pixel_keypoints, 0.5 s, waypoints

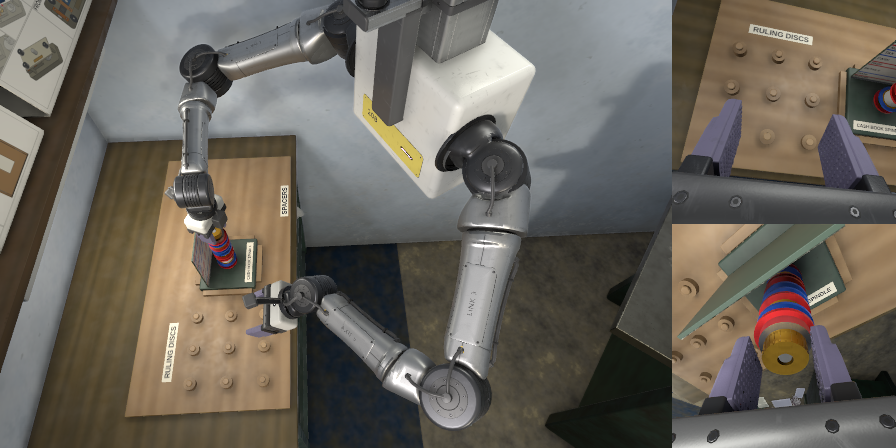R -309 16 1154, 1 51 86, 35 -81 48, 43. L -176 204 1020, -76 36 54, -5 -86 51, 66. Base. Camera 2068, -1 -51 -86

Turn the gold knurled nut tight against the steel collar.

R365469500380520504374497497 L459613500421608500420663500 B500500500
